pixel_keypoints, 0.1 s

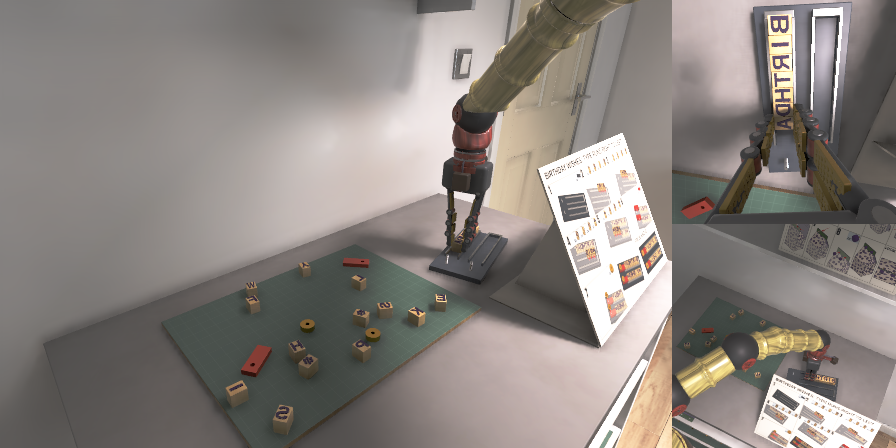R 278 33 910, 1 92 40, 83 22 -52, 23. Base. Camera 445, -1 -91 -40

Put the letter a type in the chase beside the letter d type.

R627445500610516503633525497 B500500500
